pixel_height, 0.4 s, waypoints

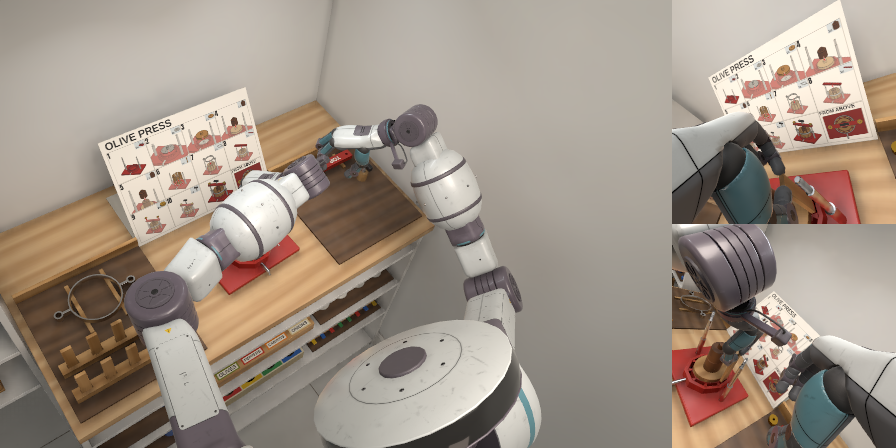R 182 1170 1028, -16 98 5, -94 -17 29, 45, tips 22 25 153, 34 90 155, 9 91 154. L -3 1281 960, -1 100 1, 91 1 -41, 8, tips 24 -37 133, 27 -76 136, 8 -56 78. Base. Camera 1430, 12 80 58, 99 -15 0

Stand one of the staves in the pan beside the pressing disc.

R336166261500500500499t500500500i500500500m500500500 L258210136501499500492t500494498i501506497m500500500 B500500500
